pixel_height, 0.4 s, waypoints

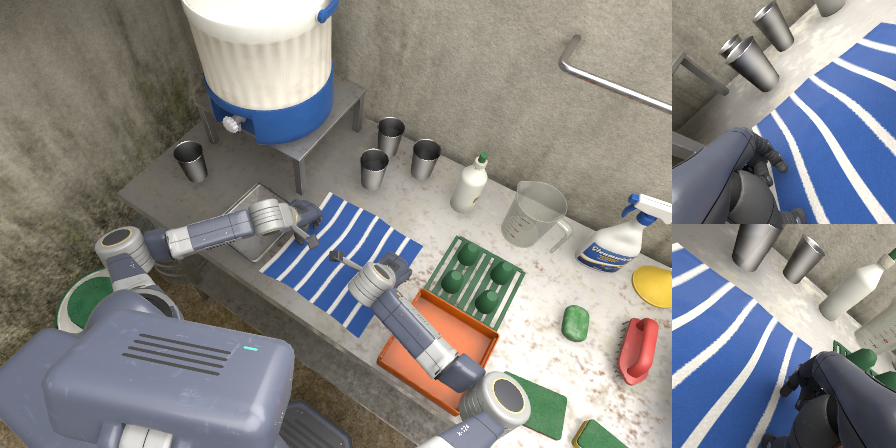R 131 994 442, 0 100 0, 58 0 81, 29, tips 15 15 125, 16 74 126, 6 44 74, -10 40 66, -21 39 60. L -58 994 576, 0 100 0, -59 0 -81, 28, tips 15 -16 125, 15 -74 125, 6 -44 74, -10 -40 66, -21 -39 60. Base. Camera 1009, 1 85 52, 100 -1 0

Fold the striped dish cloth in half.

R383280012500501500490t500506500i500491500m500500500r500500500l500500500 L308233013500500500491t500493500i499506500m500500500r500500501l500500500 B500500500
